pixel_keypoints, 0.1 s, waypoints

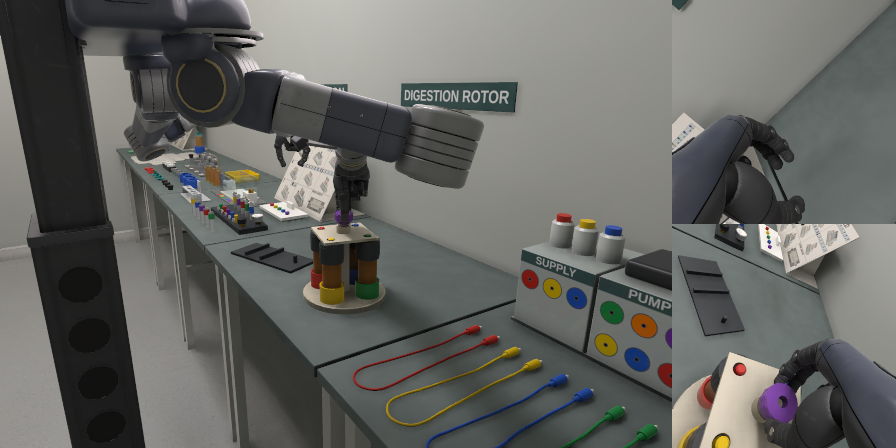R 17 -22 1010, 1 96 28, 0 -28 96, 32, tips 14 23 124, 23 70 125, 5 70 124, -10 41 57, -22 41 51. L -128 -180 1339, 1 96 29, -93 11 -34, 36, tips 15 -21 124, 24 -72 126, 6 -73 125, -10 -40 66, -21 -39 60. Base. Camera 1245, -1 -96 -29

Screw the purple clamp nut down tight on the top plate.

R507405502503489512512483491t504526492i499487497m501490497r500502499l500501500 L454344500448407501464405499t499501500i500500500r500500499l500500500 B500500500
